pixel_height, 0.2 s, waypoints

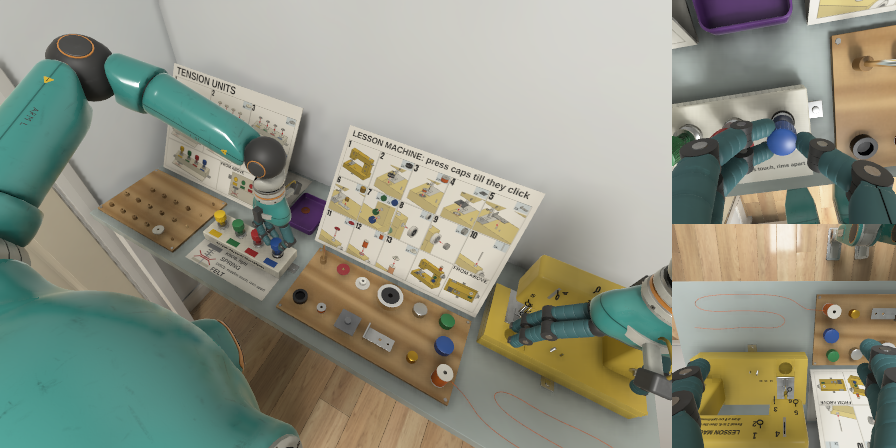R 339 411 142, 0 100 0, -90 0 44, 126, tips 0 -75 146, 12 74 147, -12 74 147. L -103 583 448, 0 100 0, 76 0 -65, 16, tips 0 18 145, 12 -16 146, -12 -15 147. Base. Camera 656, 4 75 66, 100 -6 0

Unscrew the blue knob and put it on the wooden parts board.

R577357245 L275240073500444500485t500488495i500508497m500510497 B500500500
